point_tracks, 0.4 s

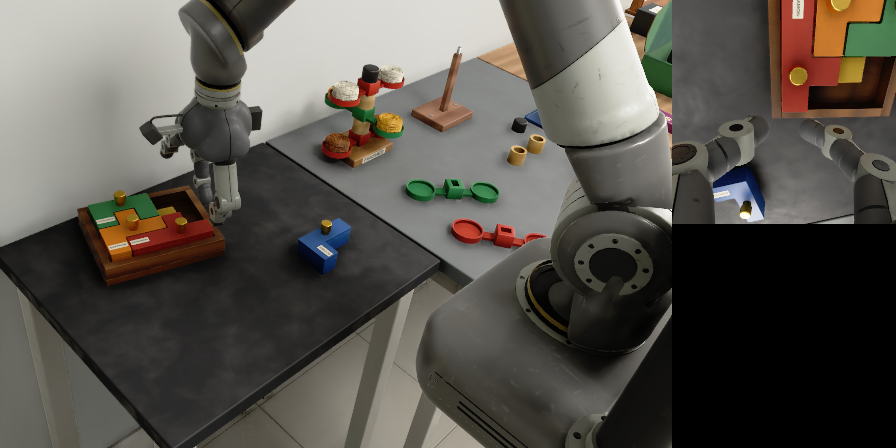R -185 -34 985, -16 76 63, -46 -62 63, 27, tips 0 -26 176, 30 124 157, 0 24 178, -30 124 157. Camera 706, 13 -78 -61
0: (214.4, 132.1, 0.909)
1: (216.0, 209.9, 0.970)
2: (205.3, 190.8, 1.000)
3: (0.000, -0.026, 0.176)
4: (0.030, 0.124, 0.157)
5: (0.000, 0.024, 0.178)
6: (-0.030, 0.124, 0.157)

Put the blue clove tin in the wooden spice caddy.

0: (288.2, 133.4, 0.940)
1: (286.8, 209.5, 0.999)
2: (274.1, 191.2, 1.030)
5: (0.000, 0.025, 0.178)
